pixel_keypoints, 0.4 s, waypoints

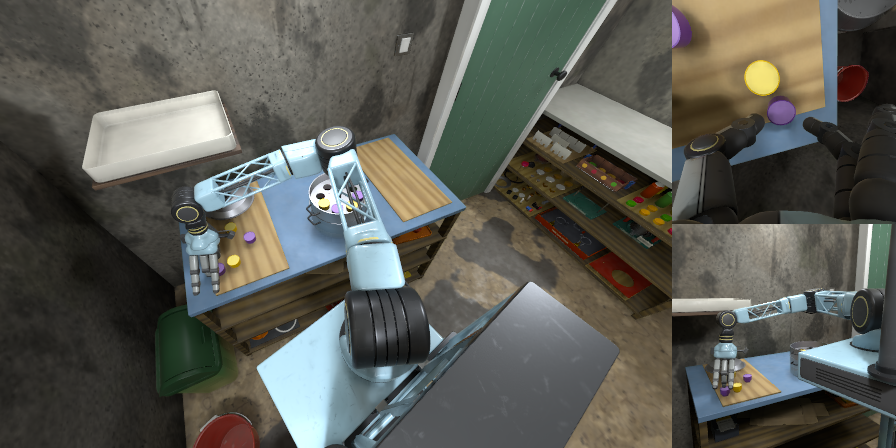R -444 141 955, -5 71 70, 13 70 -70, 52, tips 0 -39 176, 30 119 162, 0 37 178, -30 122 159. Camera 927, 0 -61 -80

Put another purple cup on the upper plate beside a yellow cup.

R371530521383548523379575516t500501500i500506494m500499500r500504497
